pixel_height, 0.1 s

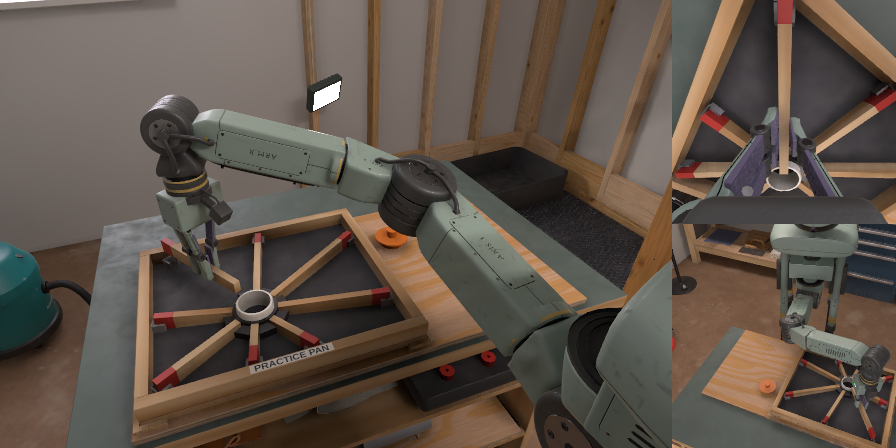R -234 462 591, 1 100 0, 61 0 79, 11. Base. Camera 545, -2 55 84, 100 3 0

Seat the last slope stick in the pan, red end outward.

R207266075500500500489 B500500500
